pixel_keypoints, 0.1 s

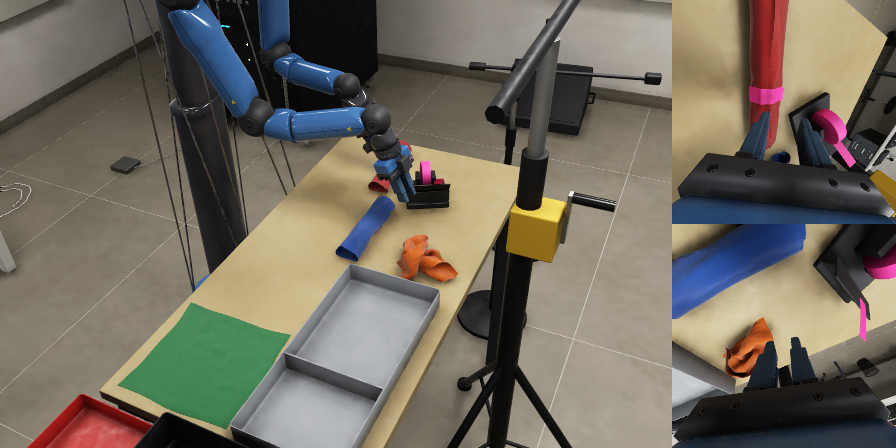R 183 -78 1797, 38 79 48, 63 -60 50, 22. L 147 -217 2053, 52 80 31, 72 -22 -66, 40. Base. Camera 1165, -6 -80 -60

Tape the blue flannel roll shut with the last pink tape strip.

R559395496571459498577444500 L528339500 B500500500
